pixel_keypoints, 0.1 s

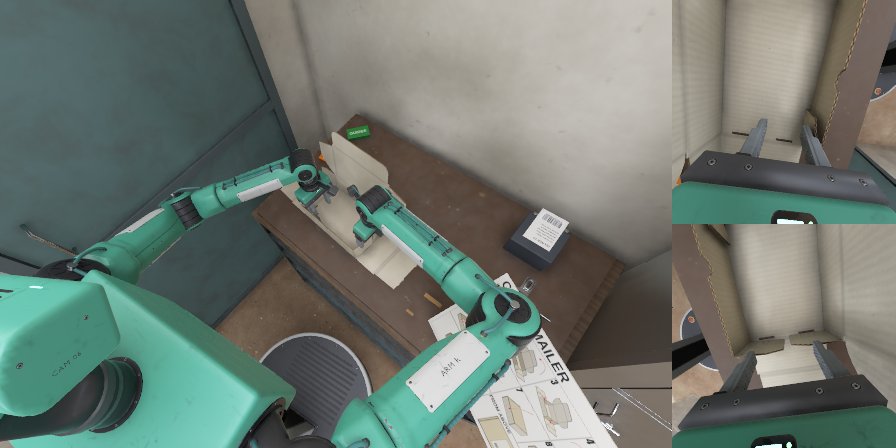R 106 29 986, 6 38 92, 70 -68 23, 83. L -49 -60 1087, 21 51 84, -71 67 -23, 49. Base. Camera 1004, -14 -45 -88

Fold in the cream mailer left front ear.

R536493518522535514547499517 L475440503476484501493461504 B500500500
